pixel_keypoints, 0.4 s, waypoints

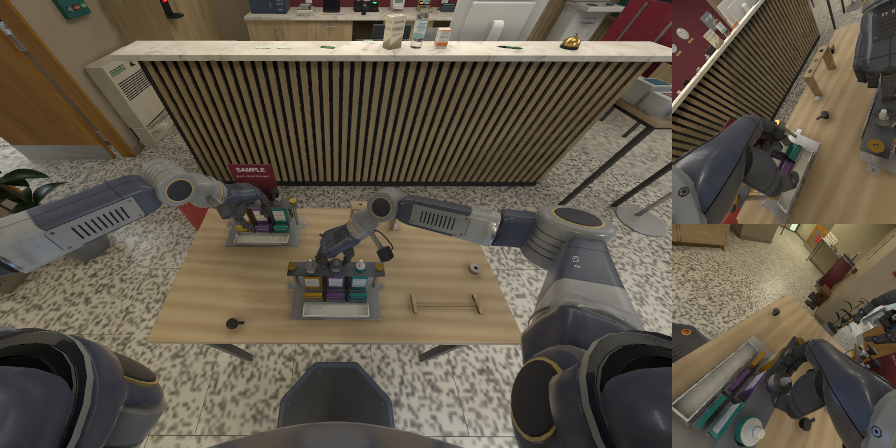R 0 112 628, 0 62 79, -98 15 -11, 28, tips 15 25 124, 23 68 125, 6 68 125, -10 40 60, -21 40 54. L -219 -15 614, 0 61 79, -57 65 -50, 41, tips 15 -19 124, 24 -75 126, 6 -75 126, -10 -40 66, -21 -39 59. Base. Head 0 52. Camera 720, 0 -61 -79

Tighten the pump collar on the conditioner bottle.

R499523498504561489494555509t503525492i498487496m500487495r500501498l500501498 L405442501410502497429479504t501501500i500500500m500500500r500499499l500500500 B500500500
